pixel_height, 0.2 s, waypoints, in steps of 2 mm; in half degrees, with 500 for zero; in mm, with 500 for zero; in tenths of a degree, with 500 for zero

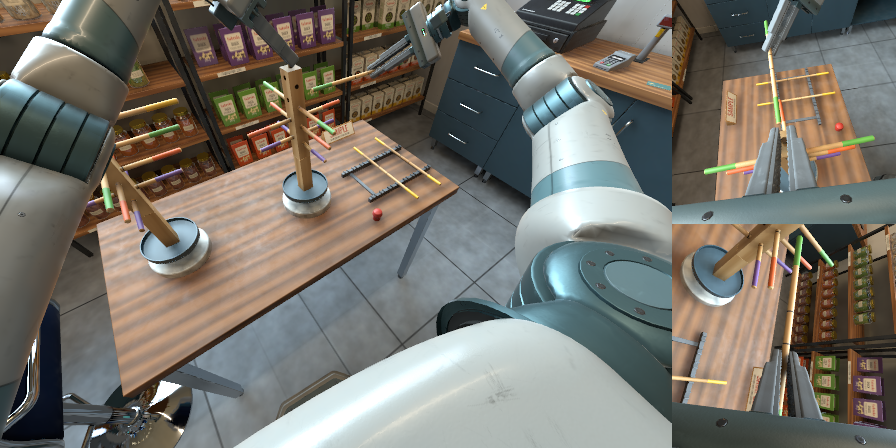R 108 300 787, -76 62 19, -42 -69 59, 9. L -101 210 625, 52 77 36, 57 0 -82, 9. Base. Camera 1421, 0 79 62, 100 0 0

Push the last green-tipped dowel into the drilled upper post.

R366071562502496500491 L288056605500500500491 B500500500
